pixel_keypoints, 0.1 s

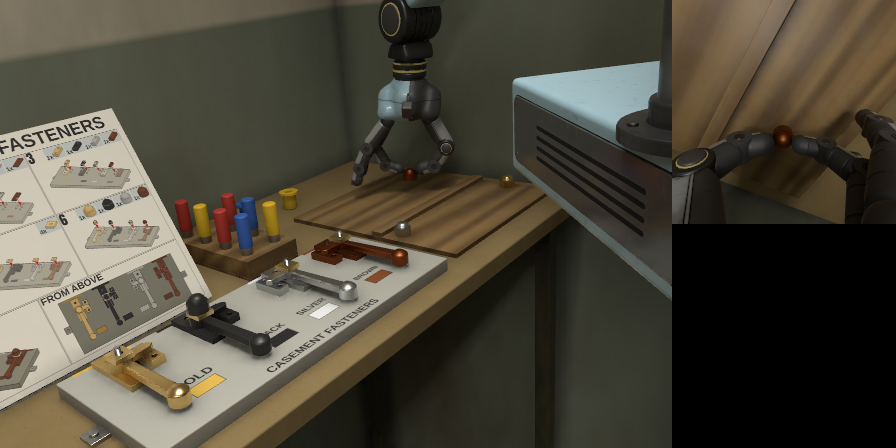R 137 -97 1211, 4 93 37, -98 -4 20, 19, tips 0 -23 158, 30 94 176, 0 19 160, -30 95 176. Base. Camera 401, -11 -93 -35

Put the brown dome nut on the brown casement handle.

R569313484575410486562409485t500508496i500500500m500488494r500500500 B500500500
